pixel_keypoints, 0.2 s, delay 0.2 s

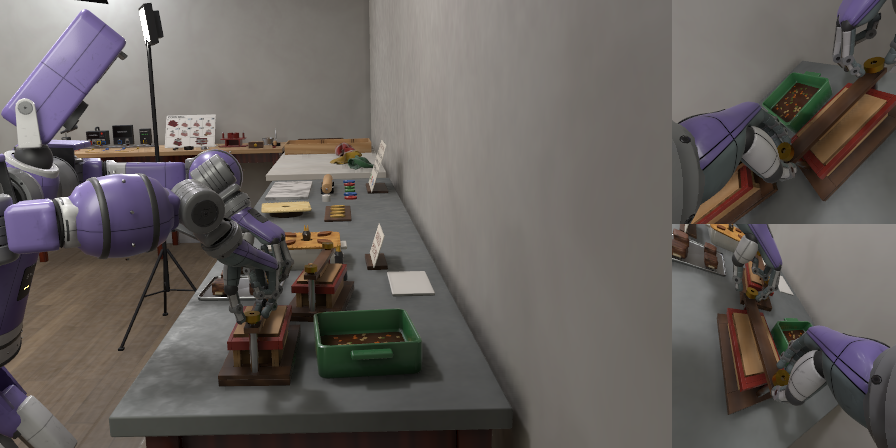R -140 146 1124, 2 98 20, 70 -16 70, 28, tips 15 26 124, 24 68 125, 6 70 125, -10 40 65. L -141 105 1327, 2 98 19, -96 -3 27, 31, tips 15 -24 124, 24 -69 125, 6 -72 126, -10 -40 65. Base. Camera 490, -3 -98 -20

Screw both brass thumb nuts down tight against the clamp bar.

R412525499408635499423625501t500500500i500494500m500494500r500500501 L425489499417578494440577505t500495500i500499500m500499499r500500501 B500500500
